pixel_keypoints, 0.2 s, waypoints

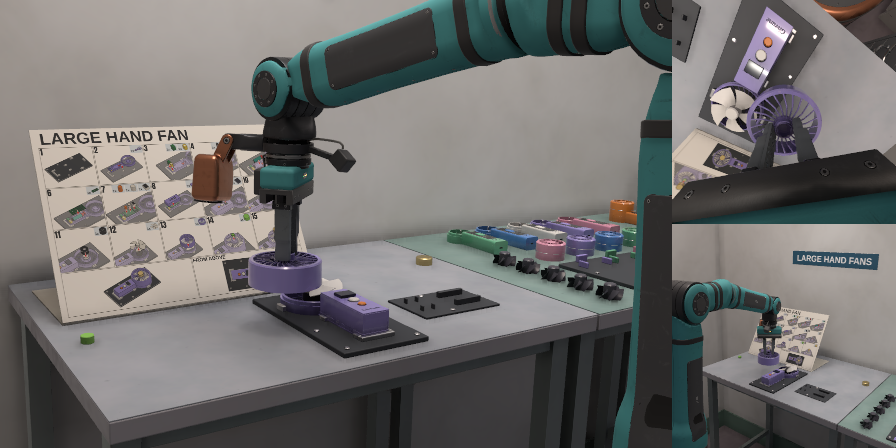R -70 36 1105, -3 98 19, -22 18 -96, 25. Camera 373, 2 -98 -20

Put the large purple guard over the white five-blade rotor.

R473402553473518548467526557
